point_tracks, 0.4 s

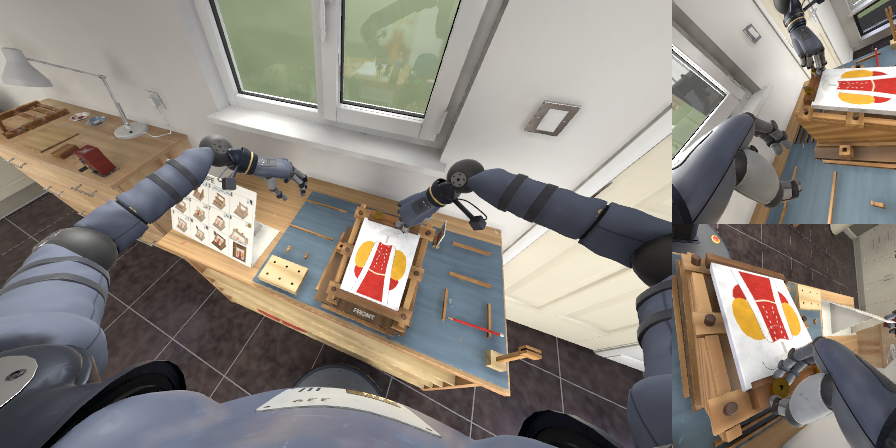R 226 1 676, 17 25 95, -91 41 5, 20, tips 15 29 124, 24 63 125, 6 64 125, -10 42 57, -22 41 51. L -129 -90 666, 26 54 80, -94 33 7, 40, tips 15 -19 125, 24 -74 126, 6 -75 125, -10 -40 66, -21 -39 59. Base. Head 6 52. Camera 1557, 0 -61 -79
0: (417.0, 211.4, 0.562)
1: (416.0, 220.6, 0.675)
2: (403.7, 226.0, 0.677)
3: (0.015, 0.029, 0.124)
4: (0.024, 0.063, 0.125)
5: (0.006, 0.064, 0.125)
6: (-0.010, 0.042, 0.057)
7: (-0.022, 0.041, 0.051)
10: (272.4, 162.1, 0.570)
11: (282.4, 196.2, 0.668)
12: (301.2, 189.2, 0.664)
13: (0.015, -0.019, 0.125)
14: (0.024, -0.074, 0.126)
15: (0.006, -0.075, 0.125)
16: (-0.010, -0.040, 0.066)
17: (-0.021, -0.039, 0.059)
base: (0.000, 0.000, 0.000)
head: (0.105, 0.909)

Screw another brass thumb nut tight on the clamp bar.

0: (416.9, 211.4, 0.562)
1: (413.4, 224.5, 0.674)
2: (405.3, 222.1, 0.680)
3: (0.017, 0.044, 0.120)
4: (0.022, 0.056, 0.123)
5: (0.006, 0.057, 0.123)
6: (-0.010, 0.043, 0.056)
7: (-0.021, 0.042, 0.051)
10: (272.5, 162.1, 0.570)
11: (282.5, 196.2, 0.669)
12: (301.2, 189.2, 0.664)
13: (0.016, -0.019, 0.124)
